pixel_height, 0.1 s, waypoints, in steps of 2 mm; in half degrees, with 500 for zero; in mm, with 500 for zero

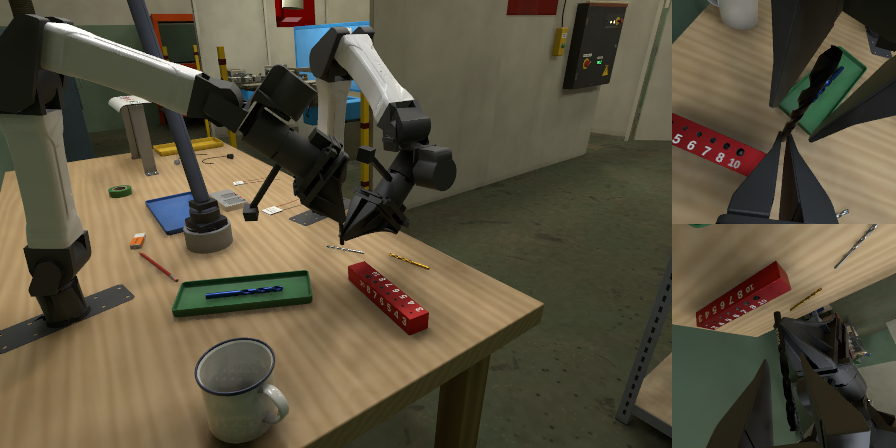R -6 266 636, 76 63 15, -13 -7 99, 34. L 8 309 647, -57 69 -45, -66 -6 75, 7. Camera 1230, -1 41 91, 100 3 0

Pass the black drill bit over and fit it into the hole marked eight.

R338211483500500500500 L345233460500500500493
